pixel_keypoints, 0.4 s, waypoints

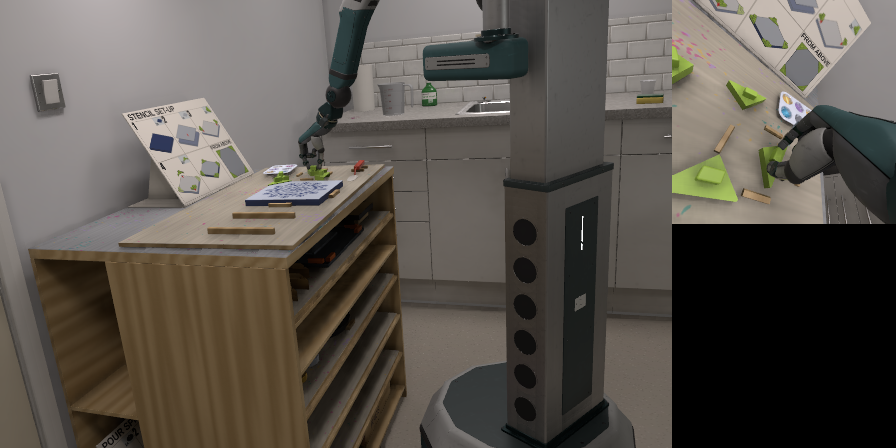R -69 -182 1843, 13 94 31, -84 -6 54, 12, tips 15 28 124, 16 67 125, 6 44 74. Base. Camera 1227, -9 -96 -28

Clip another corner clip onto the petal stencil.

R471354500480411501474411499t500503500i500495500m500500500 B500500500
